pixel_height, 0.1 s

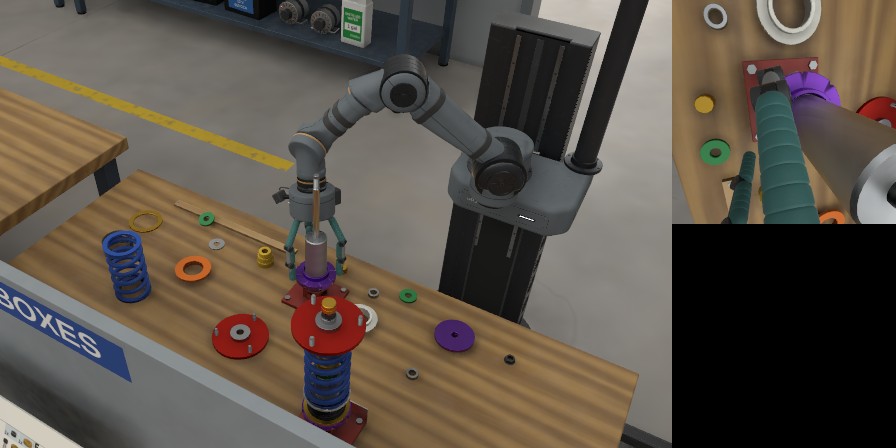R -25 1085 1117, 3 97 -25, 18 -25 -95, 106. Base. Camera 1159, 2 65 76, 100 -2 0

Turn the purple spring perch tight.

R313264075501501500497
